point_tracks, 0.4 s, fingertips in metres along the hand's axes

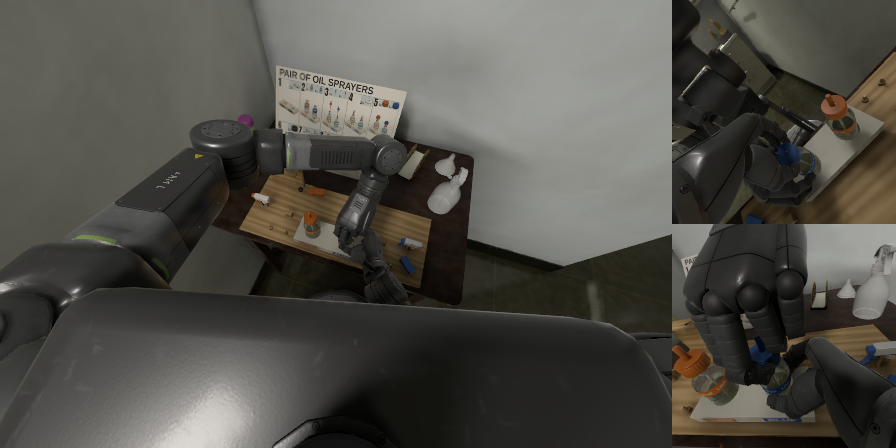R 38 45 665, -61 -8 79, 56 -75 36, 39, tips 18 17 125, 23 71 126, 5 70 125, -11 43 56, -22 42 51. L 32 13 605, -1 45 89, 54 -75 38, 26, tips 22 -27 124, 23 -70 125, 5 -66 124, -10 -43 56, -22 -42 51. Base. Head 4 64. Camera 1428, 0 -44 -90
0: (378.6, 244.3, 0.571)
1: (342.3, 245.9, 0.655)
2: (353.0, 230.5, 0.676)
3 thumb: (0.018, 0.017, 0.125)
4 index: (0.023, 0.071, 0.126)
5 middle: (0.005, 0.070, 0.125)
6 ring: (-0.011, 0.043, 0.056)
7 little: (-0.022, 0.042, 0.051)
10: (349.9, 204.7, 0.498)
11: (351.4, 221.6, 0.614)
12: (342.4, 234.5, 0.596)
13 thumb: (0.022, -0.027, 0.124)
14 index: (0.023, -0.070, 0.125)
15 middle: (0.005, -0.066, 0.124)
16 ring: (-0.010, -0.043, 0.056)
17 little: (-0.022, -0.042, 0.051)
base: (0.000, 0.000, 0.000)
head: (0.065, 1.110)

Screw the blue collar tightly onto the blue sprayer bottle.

0: (379.1, 244.0, 0.571)
1: (343.8, 244.1, 0.657)
2: (351.8, 232.4, 0.673)
3 thumb: (0.017, 0.062, 0.108)
4 index: (0.021, 0.049, 0.119)
5 middle: (0.005, 0.050, 0.118)
7 little: (-0.022, 0.042, 0.050)
10: (349.7, 205.3, 0.499)
11: (350.3, 224.4, 0.611)
12: (342.8, 232.1, 0.601)
13 thumb: (0.010, -0.064, 0.107)
14 index: (0.021, -0.049, 0.119)
15 middle: (0.006, -0.052, 0.118)
